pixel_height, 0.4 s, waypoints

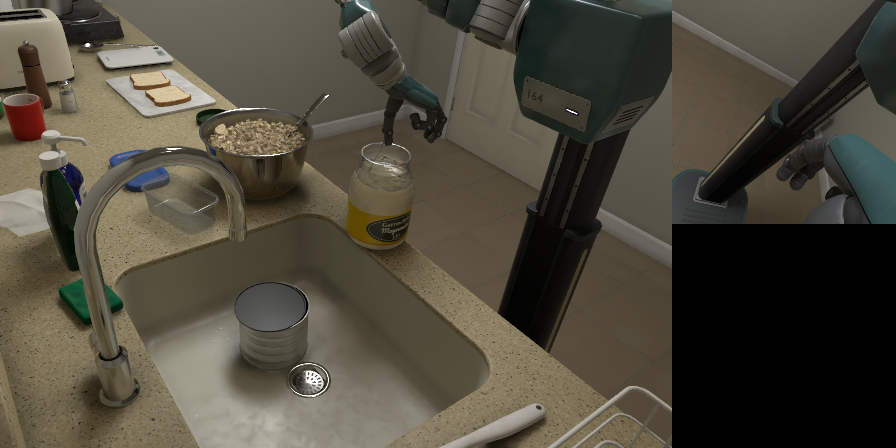R 171 453 972, 4 100 2, 96 -4 27, 67, tips 15 5 125, 24 88 125, 6 88 125, -10 40 66, -21 39 59. Camera 824, 4 56 82, 100 -7 0

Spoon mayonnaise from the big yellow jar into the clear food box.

R405135371499502504500t500500500i500500500m500500500r500500501l500500500
